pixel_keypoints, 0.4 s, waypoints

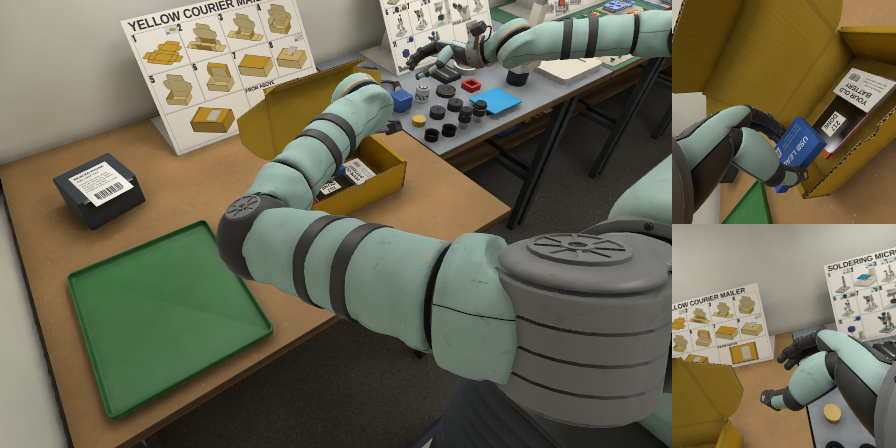R 174 -336 965, -83 49 26, -21 -70 68, 40, tips 12 13 104, 18 65 106, 3 66 105. L -27 -103 832, -12 75 64, 55 59 -59, 43, tips 13 -12 105, 17 -67 105, 3 -67 106. Base. Camera 647, 0 -69 -72

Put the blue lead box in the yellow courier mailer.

R628218500583276503575259498t500500500i500500500m500499500 L500333592499423592486404578t500483497i500509499m500507499 B500500500
